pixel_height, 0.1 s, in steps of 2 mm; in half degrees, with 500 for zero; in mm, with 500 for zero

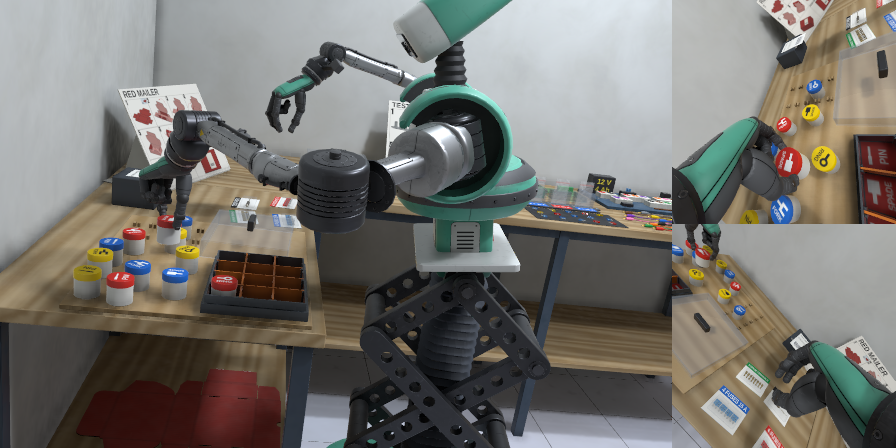R -97 254 1674, -1 100 0, -94 -1 -33, 16, tips 15 31 124, 24 62 125, 6 62 125, -10 40 66, -22 39 59. L -265 376 1191, -1 100 1, 64 1 -76, 25, tips 15 -18 124, 15 -73 125, 6 -44 67, -10 -40 60, -21 -40 54. Camera 1298, 4 28 96, 99 -13 0

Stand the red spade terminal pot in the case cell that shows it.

R284126522500500500501t500501500i500499500m500499500r500500500l500500500 L200216466500500500485t500488498i502511498m500500497r500499497l500499498
